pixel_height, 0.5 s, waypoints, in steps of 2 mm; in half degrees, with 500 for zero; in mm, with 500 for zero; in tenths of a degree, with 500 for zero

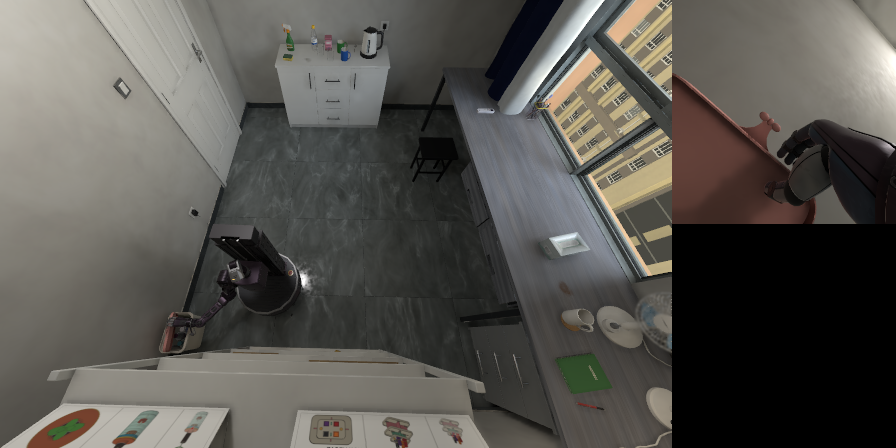R -1204 1770 73, -94 35 1, -35 -94 0, 31, tips 13 17 105, 18 61 105, 3 60 105, -10 61 102, -23 63 92. Base. Camera 2148, 0 90 45, 100 0 0

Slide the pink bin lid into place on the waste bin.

R173323182500500466499t500499500i500500500m500501500r500500500l500500500
